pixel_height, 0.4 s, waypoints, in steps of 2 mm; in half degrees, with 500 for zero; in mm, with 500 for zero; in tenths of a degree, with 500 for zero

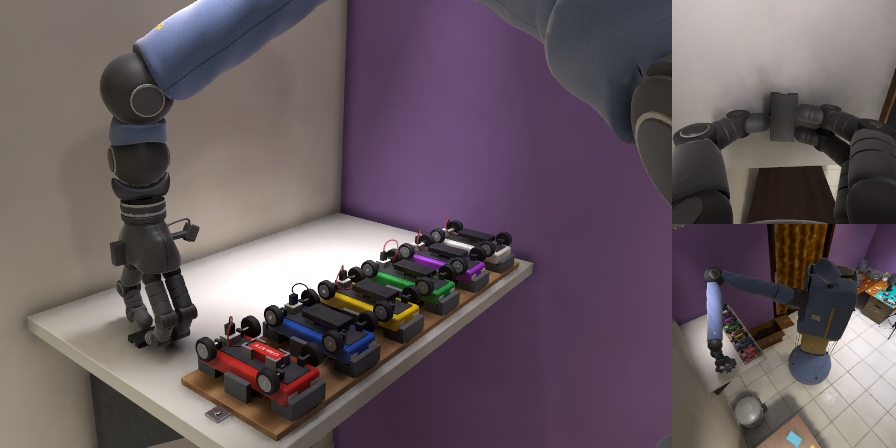R -256 424 760, 1 100 0, 71 -1 -70, 28, tips 0 -27 158, 15 23 160, -15 24 160. Base. Camera 1231, 1 31 95, 100 -3 0

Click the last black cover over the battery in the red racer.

R153332404501499500495t500501500i500498500m500498500 B500500500
